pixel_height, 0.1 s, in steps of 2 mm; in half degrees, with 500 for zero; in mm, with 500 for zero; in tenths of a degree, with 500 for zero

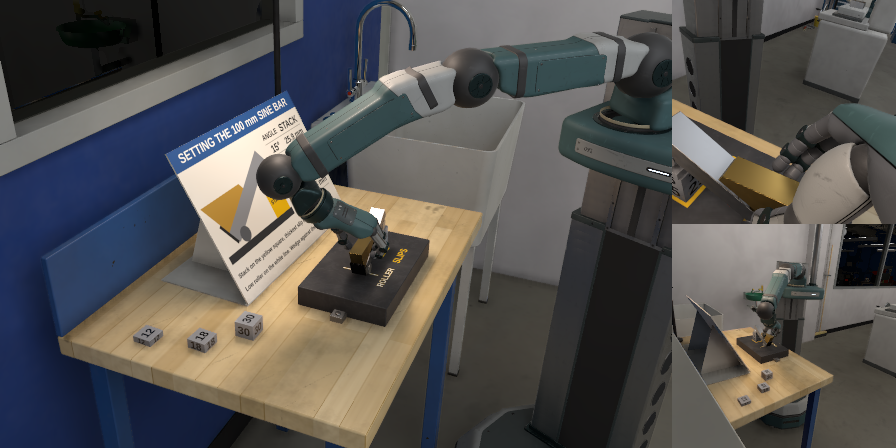R 58 630 1114, 16 87 47, 95 0 -32, 37, tips 15 21 125, 21 73 126, 4 73 126. Base. Camera 1596, 1 46 89, 100 -2 0

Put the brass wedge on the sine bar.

R362233496500500500533t500483500i501516500m500517500 B500500500
